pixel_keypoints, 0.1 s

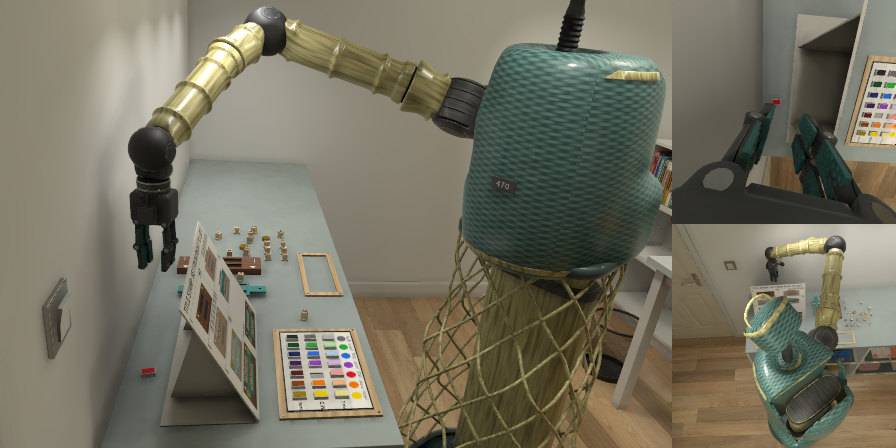R -371 69 1137, -9 92 38, 99 11 -3, 34. Base. Camera 799, 9 -92 -37

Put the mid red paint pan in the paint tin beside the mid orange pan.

R318506506306583502333586508 B500500500
